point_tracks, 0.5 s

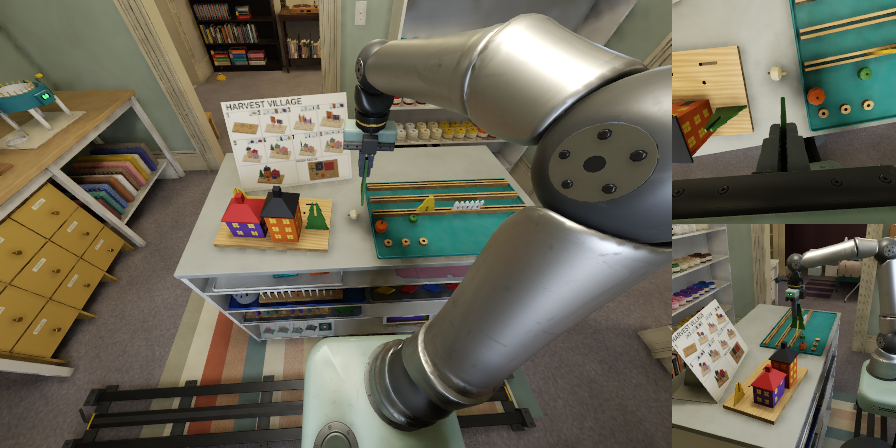R 72 -134 565, 0 62 78, 100 5 -3, 5. Base. Head -2 51. Camera 590, 0 -62 -78
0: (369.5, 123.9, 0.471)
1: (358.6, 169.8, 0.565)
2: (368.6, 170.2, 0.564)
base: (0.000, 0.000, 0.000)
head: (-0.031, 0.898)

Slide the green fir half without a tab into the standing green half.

0: (369.4, 123.9, 0.471)
1: (359.5, 169.8, 0.566)
2: (367.5, 170.1, 0.565)
base: (-0.002, 0.112, -0.001)
